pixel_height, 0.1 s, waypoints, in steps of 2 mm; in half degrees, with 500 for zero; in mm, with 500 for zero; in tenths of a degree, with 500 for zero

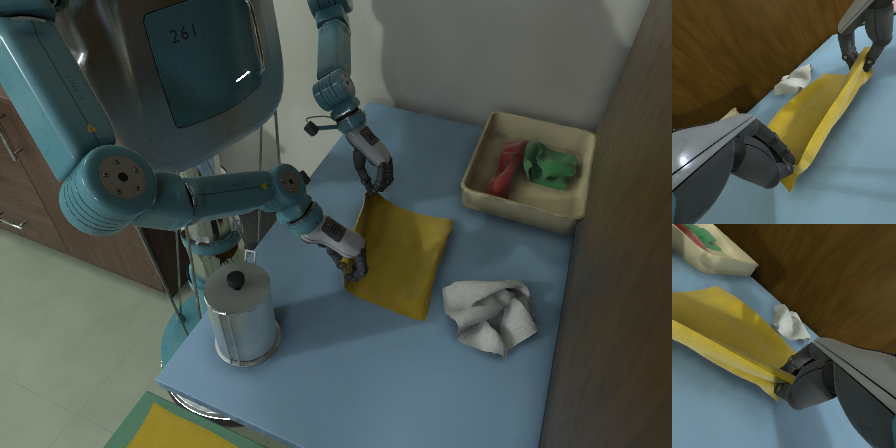R 20 739 636, 8 100 5, 92 -6 -38, 0, tips 15 48 121, 22 55 125, 4 53 124. L 74 728 860, -1 99 -11, -85 5 53, 0, tips 12 -45 122, 20 -53 124, 4 -54 125. Base. Camera 1582, 0 70 72, 100 0 0

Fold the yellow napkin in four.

R337272414501500502500t503515492i497485493m500495497 L359192416501501502500t506480490i499514493m501508496 B500500500
